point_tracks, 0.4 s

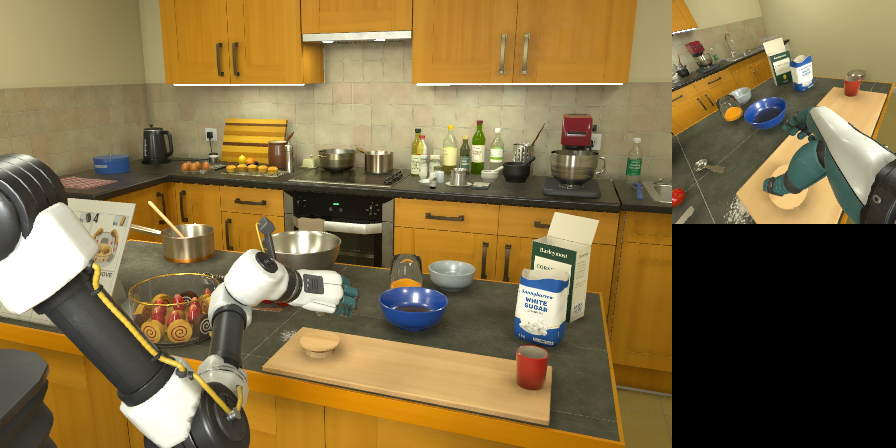R -22 142 1132, 5 41 91, 100 -10 -1, 78, tips 15 0 124, 21 93 126, 4 94 126, -12 94 121, -27 92 108. Base. Camera 557, -1 -97 -25
0: (319.3, 275.5, 1.023)
1: (298.6, 298.3, 1.133)
2: (348.8, 293.3, 1.132)
3: (0.015, 0.000, 0.124)
4: (0.021, 0.093, 0.126)
5: (0.004, 0.094, 0.126)
6: (-0.012, 0.094, 0.121)
7: (-0.027, 0.092, 0.108)
base: (0.000, 0.000, 0.000)

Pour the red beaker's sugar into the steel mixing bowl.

0: (351.1, 295.8, 0.989)
1: (327.5, 299.7, 1.110)
2: (379.2, 300.0, 1.104)
6: (-0.013, 0.094, 0.121)
7: (-0.028, 0.095, 0.107)
